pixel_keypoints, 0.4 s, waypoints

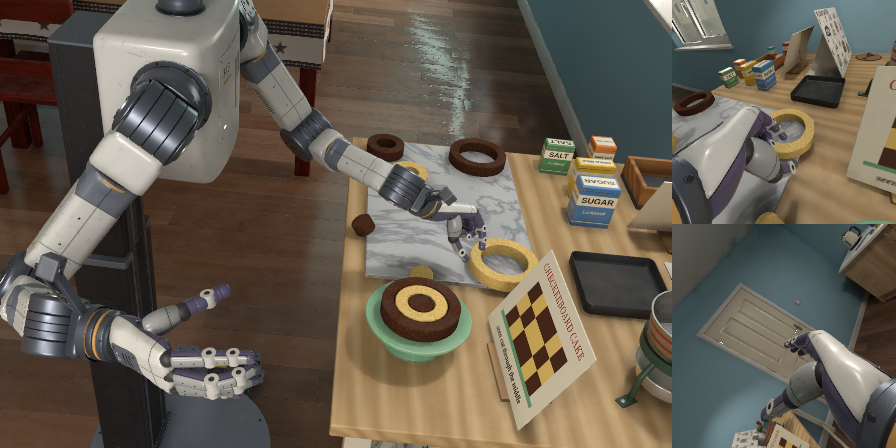R -116 114 833, 94 -28 21, 34 57 -75, 96, tips 15 -12 123, 21 106 124, 4 106 125, -13 107 122, -28 104 102. L 283 54 1532, 36 89 29, -75 46 -48, 21, tips 15 -22 124, 15 -71 125, 6 -43 74, -10 -40 66, -21 -39 60. Base. Camera 1874, 8 -80 -60

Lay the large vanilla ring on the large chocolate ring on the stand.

R291700500 L621462521634545520647528522t500500500i500500500m500500500r500500501l500500500 B500500500
